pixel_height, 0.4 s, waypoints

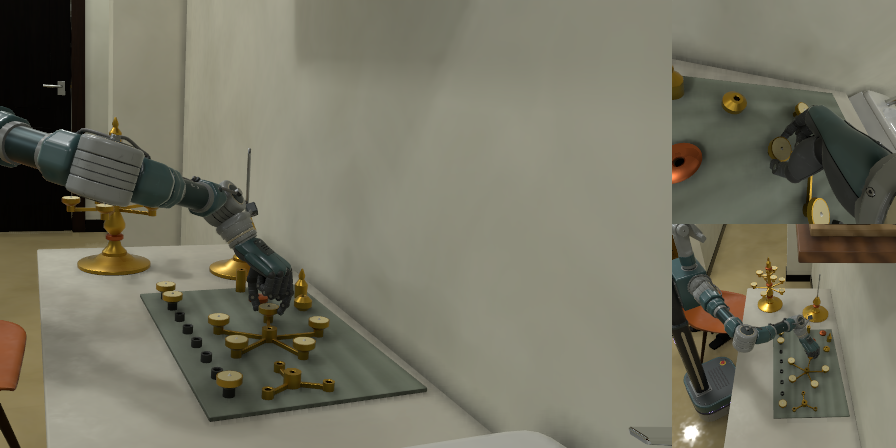R -97 454 1343, 1 100 0, 95 0 -31, 22, tips 15 20 124, 15 69 125, 7 45 63, -10 42 56, -22 42 51. Base. Camera 495, 1 20 98, 100 -7 0

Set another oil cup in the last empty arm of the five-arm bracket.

R269305042500500500501t500499500i500501500m500500500r500500500l500500500 B500500500
